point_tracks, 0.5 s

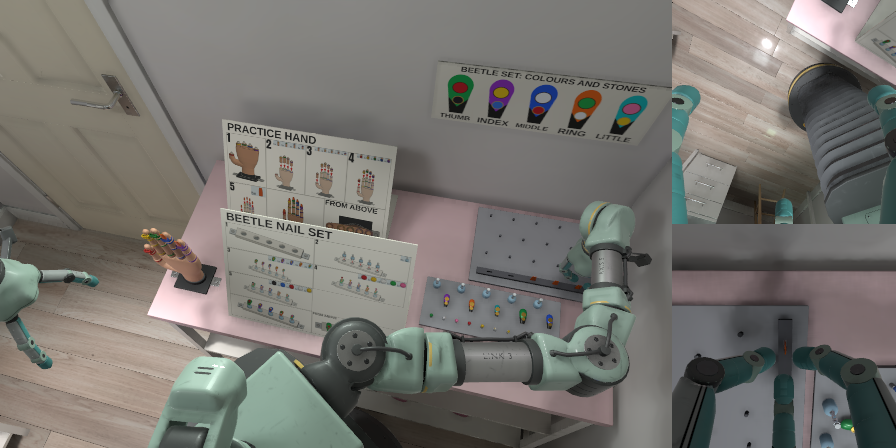R 555 122 1122, 23 51 83, -68 69 -24, 18, tips 0 -17 147, 15 9 147, -15 8 147. L -476 148 828, 8 49 87, 73 -62 28, 142, tips 0 82 147, 71 -41 147, -71 -41 147. Base. Camera 1149, -8 -49 -87
0: (593.5, 252.7, 1.023)
1: (587.5, 271.4, 1.127)
2: (577.9, 283.6, 1.117)
3: (0.000, -0.017, 0.147)
4: (0.015, 0.009, 0.147)
5: (-0.015, 0.008, 0.147)
10: (-1.6, 284.5, 0.724)
11: (89.3, 280.4, 0.851)
12: (1.6, 346.4, 0.805)
13: (0.000, 0.082, 0.147)
14: (0.071, -0.041, 0.147)
15: (-0.071, -0.041, 0.147)
base: (0.000, 0.000, 0.000)

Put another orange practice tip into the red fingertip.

0: (591.9, 254.1, 1.027)
1: (586.4, 272.6, 1.131)
2: (576.8, 284.7, 1.122)
4: (0.015, 0.009, 0.146)
10: (-1.8, 284.6, 0.724)
11: (89.1, 280.5, 0.851)
12: (1.4, 346.5, 0.805)
